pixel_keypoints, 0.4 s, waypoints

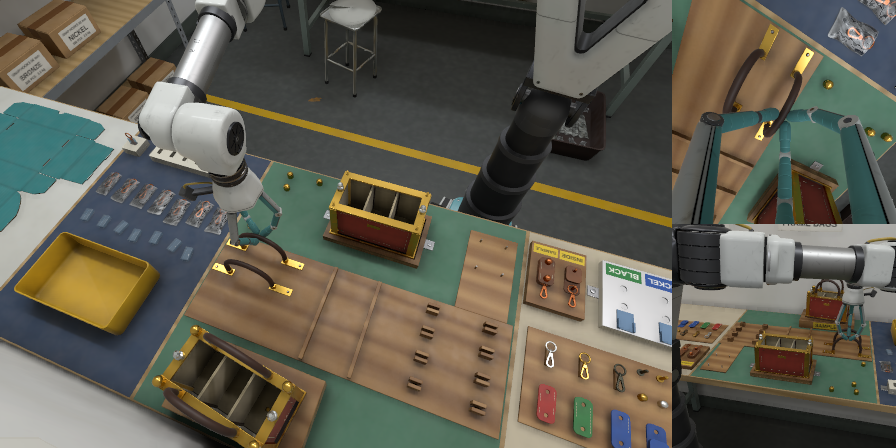R -163 22 760, 4 51 86, 35 -81 47, 9, tips 0 -14 199, 7 6 198, -7 6 198. Base. Camera 740, -4 -52 -86

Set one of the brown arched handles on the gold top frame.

R410455469423511476427499471t500509497i499494499m501494499 B500500500
